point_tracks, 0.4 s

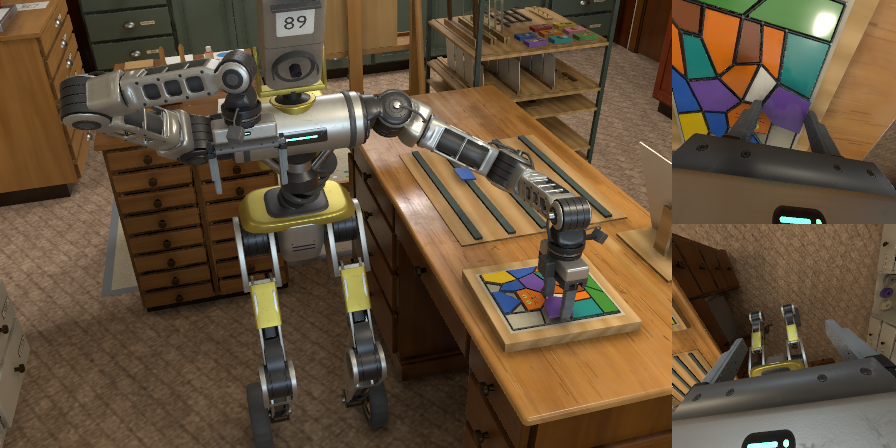R -156 -79 1213, 5 84 54, -98 16 -16, 110. L 450 157 1339, 6 84 53, 19 51 -84, 61. Base. Camera 931, -5 -84 -54
0: (242.2, 120.1, 1.148)
1: (285.1, 175.2, 1.223)
2: (214.9, 185.6, 1.203)
10: (563.5, 251.8, 1.275)
11: (565.6, 312.7, 1.305)
12: (546.9, 288.3, 1.373)
base: (0.000, 0.000, 0.000)

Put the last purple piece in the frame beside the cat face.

10: (563.1, 256.1, 1.279)
11: (564.4, 316.2, 1.311)
12: (546.6, 292.5, 1.376)
